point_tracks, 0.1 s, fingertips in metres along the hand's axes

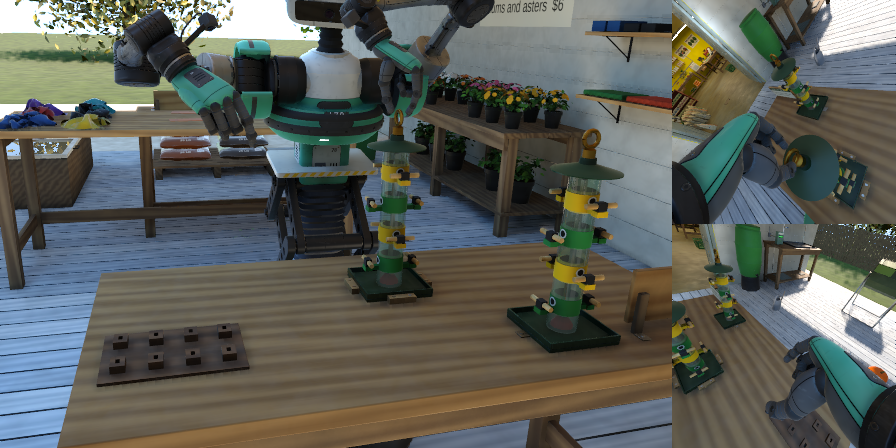R -171 -151 1039, 29 78 56, 69 23 -68, 45, tips 15 6 125, 15 88 126, 7 43 74, -10 40 66, -21 39 59. L 131 -238 1224, -3 95 31, -94 -13 31, 12, tips 15 -28 124, 15 -66 125, 7 -44 75, -10 -41 66, -22 -39 59. Base. Camera 546, 3 -95 -31
0: (208.4, 72.4, 0.972)
1: (225.7, 133.4, 1.061)
2: (247.5, 138.5, 1.017)
3 thumb: (0.015, 0.006, 0.125)
4 index: (0.015, 0.088, 0.126)
5 middle: (0.007, 0.043, 0.074)
6 ring: (-0.010, 0.040, 0.066)
7 little: (-0.021, 0.039, 0.059)
10: (402.9, 45.7, 1.187)
11: (391.7, 106.3, 1.229)
12: (406.9, 107.4, 1.219)
13 thumb: (0.015, -0.028, 0.124)
14 index: (0.015, -0.066, 0.125)
15 middle: (0.007, -0.044, 0.075)
16 ring: (-0.010, -0.041, 0.066)
17 little: (-0.022, -0.039, 0.059)
base: (0.000, 0.000, 0.000)

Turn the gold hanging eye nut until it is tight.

0: (208.6, 72.5, 0.972)
1: (225.8, 133.5, 1.061)
2: (247.7, 138.6, 1.017)
6 ring: (-0.010, 0.041, 0.066)
7 little: (-0.021, 0.039, 0.058)
10: (402.4, 53.7, 1.191)
11: (391.8, 113.7, 1.237)
12: (405.8, 115.2, 1.221)
14 index: (0.015, -0.066, 0.126)
16 ring: (-0.010, -0.041, 0.065)
17 little: (-0.021, -0.039, 0.059)
